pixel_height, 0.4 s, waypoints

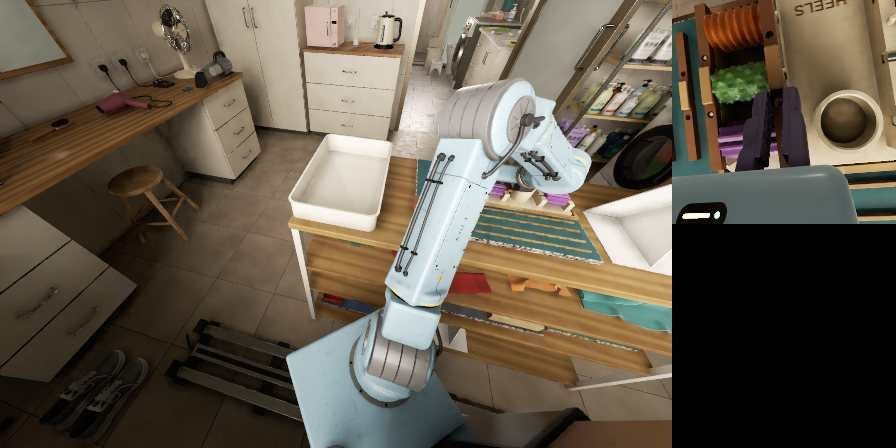R 533 418 560, 20 64 74, 97 0 -25, 10. Base. Camera 493, 0 75 66, 100 0 0

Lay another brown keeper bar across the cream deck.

R508179066500500500490 B500500500
